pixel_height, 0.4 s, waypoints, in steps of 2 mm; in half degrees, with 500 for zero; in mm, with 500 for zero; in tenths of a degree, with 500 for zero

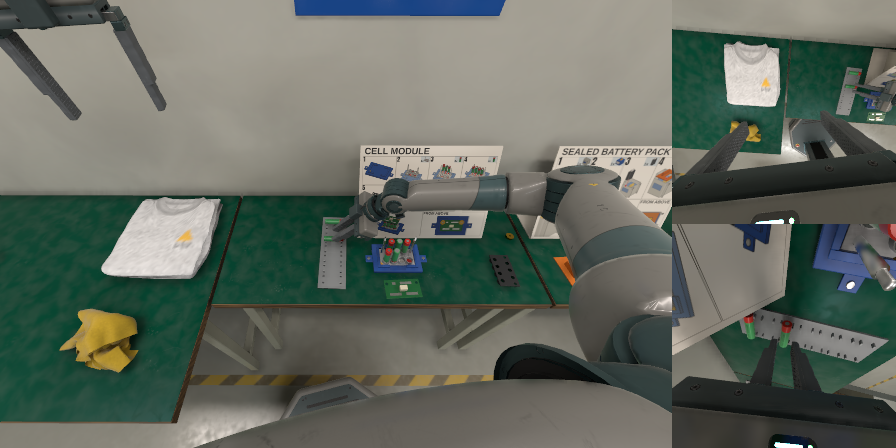R 4 681 484, -57 81 14, -4 14 -99, 24. L -379 233 435, 0 100 0, 98 0 22, 128. Base. Camera 1533, 0 79 61, 100 0 0

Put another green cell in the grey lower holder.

R336236413 L115105650 B500500500
